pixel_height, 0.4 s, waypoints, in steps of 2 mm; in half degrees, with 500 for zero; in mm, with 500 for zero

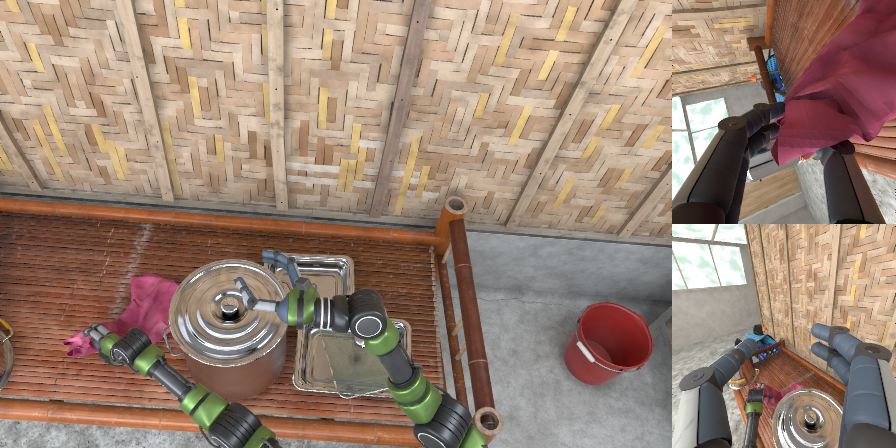R -84 1009 628, -78 -4 62, 62 0 78, 60, tips 0 -39 145, 12 38 147, -12 38 146. L -578 1590 756, -77 34 55, 14 92 -37, 0, tips 0 7 145, 12 -5 147, -12 -4 147. Camera 1783, 6 80 60, 100 -7 0

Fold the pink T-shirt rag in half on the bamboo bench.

R255270387500500500501t500500500i500500500m500500500 L095305135509504506500t500470481i500525486m500523487
